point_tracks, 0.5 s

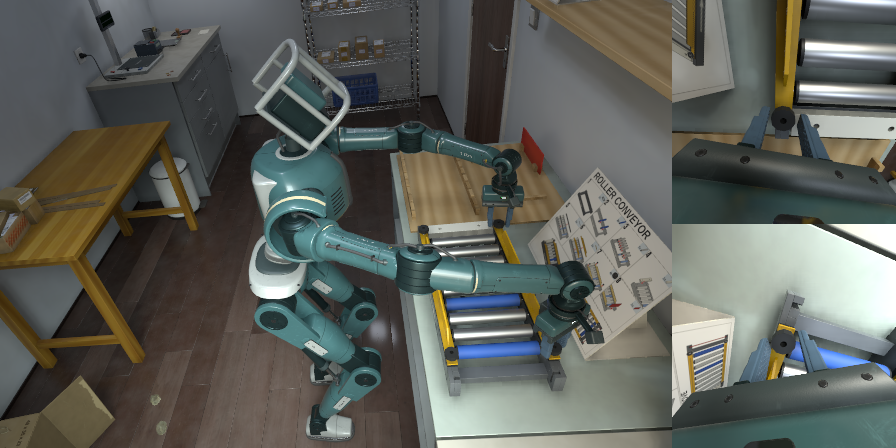R 486 273 1007, 12 78 61, -86 38 -33, 40. L 493 -5 1367, 11 79 61, -98 -3 22, 40. Base. Camera 972, -12 -79 -61
0: (563.1, 309.6, 0.934)
1: (562.2, 339.1, 1.017)
2: (543.2, 351.9, 0.997)
10: (502.3, 188.2, 1.294)
11: (487.4, 220.9, 1.373)
12: (508.2, 221.6, 1.360)
base: (0.000, 0.000, 0.000)

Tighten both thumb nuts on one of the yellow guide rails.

0: (563.2, 309.9, 0.933)
1: (546.9, 334.9, 1.030)
2: (559.2, 357.0, 0.983)
10: (502.3, 188.3, 1.294)
11: (494.0, 226.6, 1.349)
12: (501.5, 215.9, 1.385)
